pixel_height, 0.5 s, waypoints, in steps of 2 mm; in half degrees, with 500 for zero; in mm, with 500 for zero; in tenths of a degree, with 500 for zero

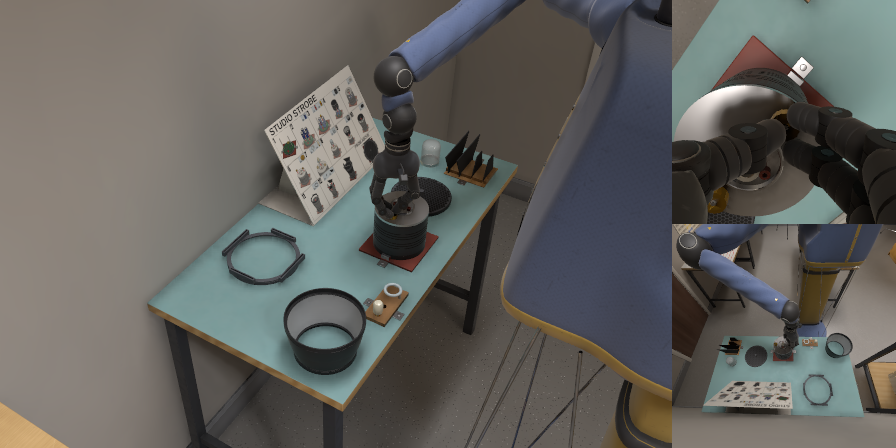R 146 1147 1414, 0 100 0, -100 0 -9, 0, tips 0 -10 176, 15 12 178, -15 10 178. Base. Camera 2070, 0 65 76, 100 0 0

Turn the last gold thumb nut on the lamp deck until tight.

R393208460500598500500t500510496i500491496m500491496
